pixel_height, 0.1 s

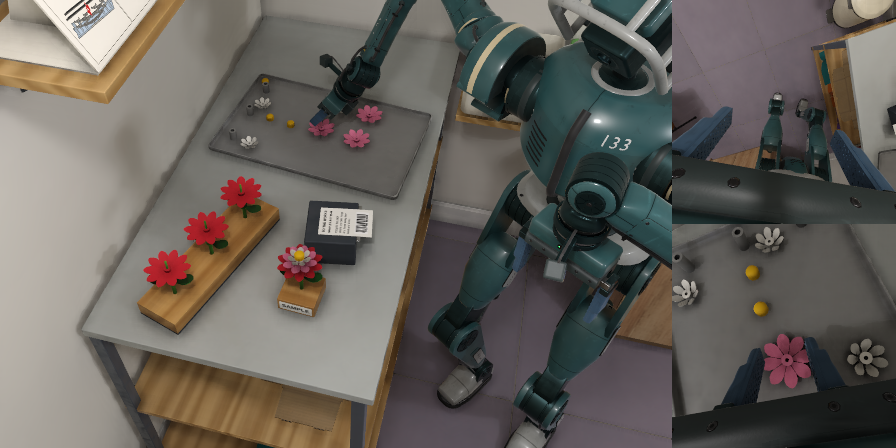R -42 1142 1337, -49 83 27, 48 0 88, 46. L 307 797 561, 0 100 0, -69 0 73, 110. Base. Camera 1197, 0 76 65, 100 0 0

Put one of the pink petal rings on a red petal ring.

R320117043500499500473 L554286400 B500500500
